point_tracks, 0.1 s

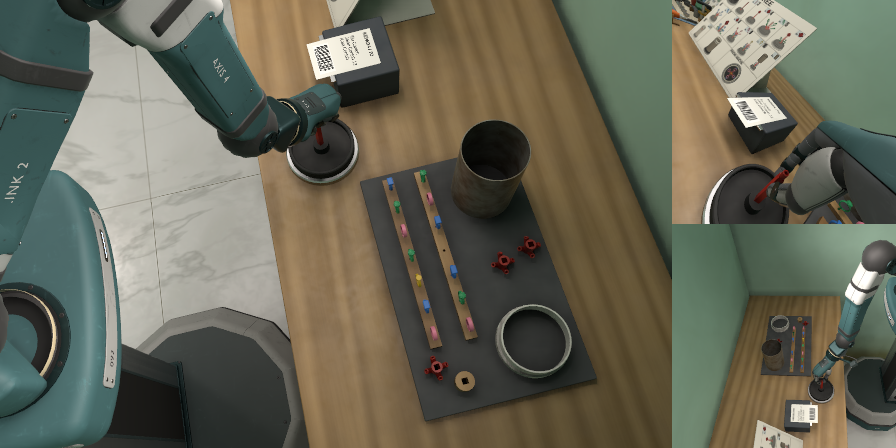R -31 -159 972, 1 22 98, 77 -63 13, 0, tips 15 37 124, 16 58 125, 7 45 63. Base. Camera 945, -8 -36 -93
0: (312.2, 92.4, 0.855)
1: (310.8, 128.1, 0.971)
2: (320.4, 120.6, 0.973)
3: (0.015, 0.037, 0.124)
4: (0.016, 0.058, 0.125)
5: (0.007, 0.045, 0.063)
base: (0.000, 0.000, 0.000)

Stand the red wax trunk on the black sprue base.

0: (312.4, 92.6, 0.855)
1: (308.7, 129.8, 0.970)
2: (322.5, 118.9, 0.974)
3: (0.015, 0.027, 0.124)
4: (0.015, 0.066, 0.125)
5: (0.007, 0.045, 0.065)
base: (0.000, 0.000, 0.001)
